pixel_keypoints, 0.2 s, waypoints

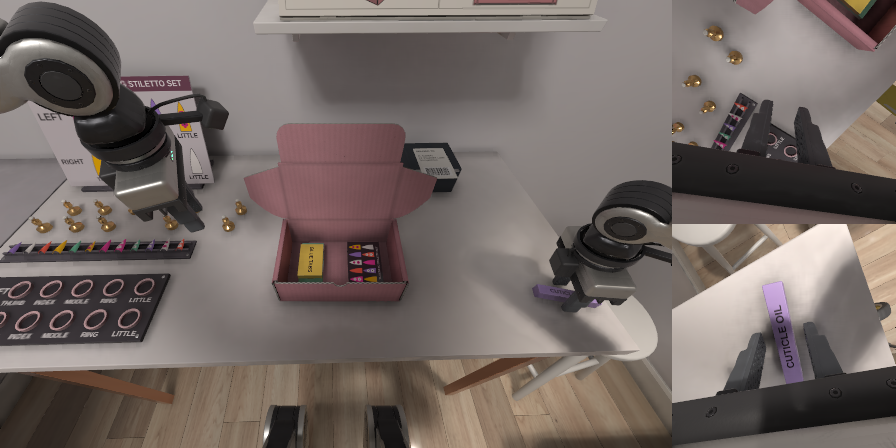R 412 124 464, 24 66 71, -21 75 -62, 41. L -208 -14 377, 0 53 85, 35 79 -49, 24. Base. Head 0 50. Camera 452, 0 -64 -77

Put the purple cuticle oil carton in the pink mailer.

R759544500724589482730615519 B500500500 E500500
